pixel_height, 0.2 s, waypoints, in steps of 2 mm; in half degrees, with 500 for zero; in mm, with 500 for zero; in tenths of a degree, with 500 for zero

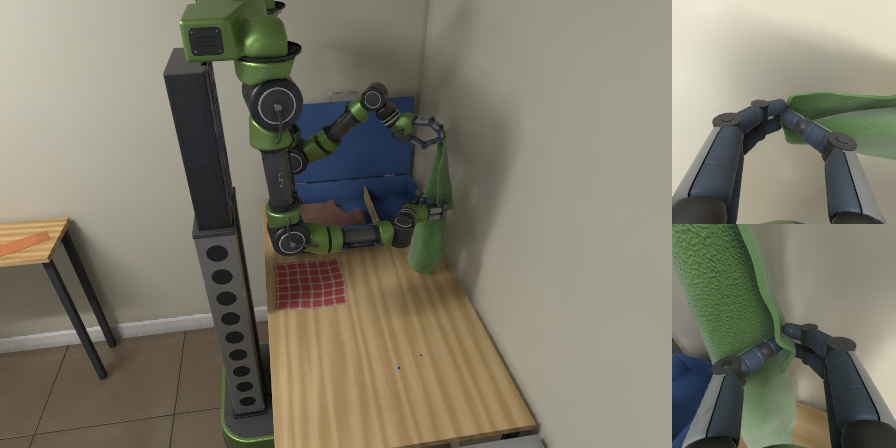R 335 854 1284, 85 8 52, 52 0 -86, 0, tips 0 -5 142, 12 7 145, -12 7 145. L 310 628 1313, 92 14 -35, -13 99 5, 0, tips 0 5 142, 12 -6 144, -12 -8 145. Base. Camera 1963, -1 59 81, 100 1 0

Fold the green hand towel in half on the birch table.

R441203555498500500500t500518490i500485493m500485493 L439136667500500501500t500483491i500514493m500515493 B500501500
